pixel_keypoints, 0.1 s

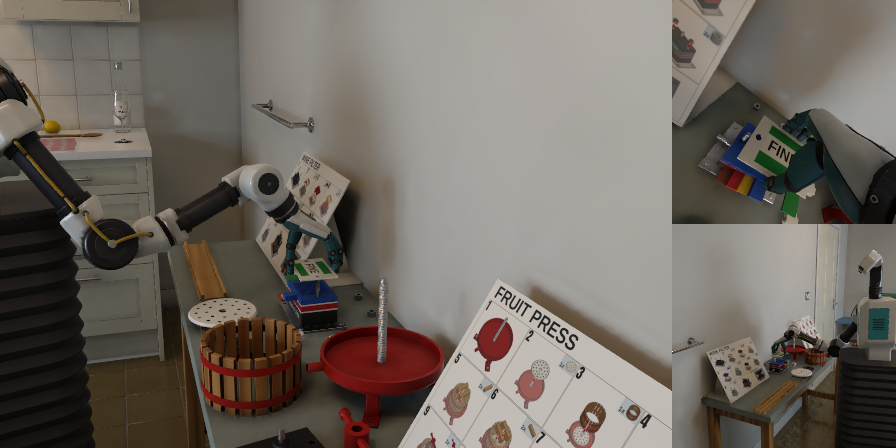R -52 91 1419, 0 96 29, 95 -10 31, 76, tips 16 2 125, 20 93 126, 4 92 125, -13 92 121, -27 90 109. Base. Camera 596, 1 -96 -27

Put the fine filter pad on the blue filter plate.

R474481500456565502493558498t500510501i500496500m499496500r501497500l500500500 B500500500
